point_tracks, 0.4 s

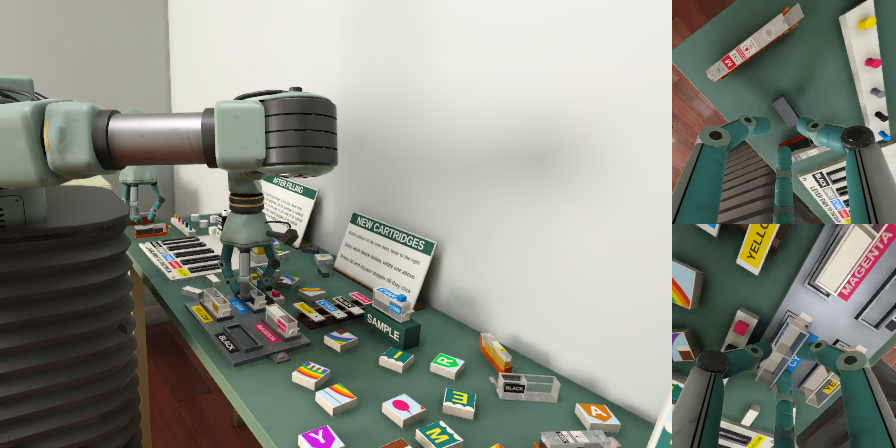R -161 120 886, -3 96 26, -83 12 -55, 29, tips 0 -23 147, 19 12 146, -19 12 146. L -526 -20 1307, 0 98 18, 81 -11 57, 32, tips 0 24 146, 21 -12 146, -21 -12 146. Base. Camera 390, 5 -96 -26
0: (246.1, 225.4, 0.854)
1: (259.4, 285.9, 0.899)
2: (234.7, 291.1, 0.872)
3: (0.000, -0.023, 0.147)
4: (0.019, 0.012, 0.146)
5: (-0.019, 0.012, 0.146)
10: (137.2, 171.2, 1.285)
11: (150.4, 214.9, 1.322)
12: (130.3, 216.7, 1.292)
13: (0.000, 0.024, 0.146)
14: (0.021, -0.012, 0.146)
15: (-0.021, -0.012, 0.146)
base: (0.000, 0.000, 0.000)

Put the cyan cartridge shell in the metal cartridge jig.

0: (246.4, 224.3, 0.853)
1: (262.6, 284.4, 0.902)
2: (231.9, 290.8, 0.869)
3: (0.000, -0.029, 0.147)
4: (0.024, 0.014, 0.146)
5: (-0.024, 0.014, 0.146)
10: (138.9, 180.1, 1.301)
11: (151.8, 222.9, 1.339)
12: (132.1, 225.1, 1.307)
14: (0.021, -0.012, 0.147)
15: (-0.021, -0.012, 0.147)
